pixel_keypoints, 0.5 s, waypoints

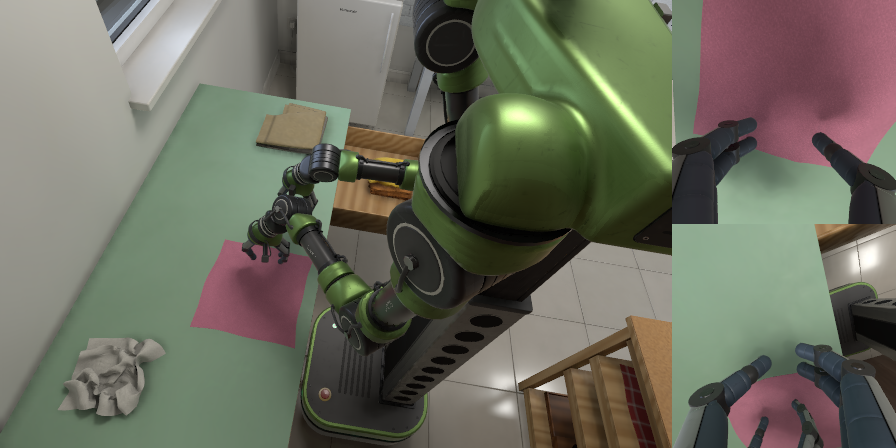R -114 -48 1170, -10 57 82, 92 36 -14, 26, tips 0 -22 145, 12 21 146, -12 21 146. L -196 93 1134, -9 57 82, -100 -4 -8, 60, tips 0 40 146, 12 -37 147, -12 -37 147. Base. Camera 1190, 9 -57 -82

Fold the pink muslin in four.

R465451493456485494473495493t500500499i500501499m500501499 L434534465426568468444568467t500480497i500517498m500517498 B500500500
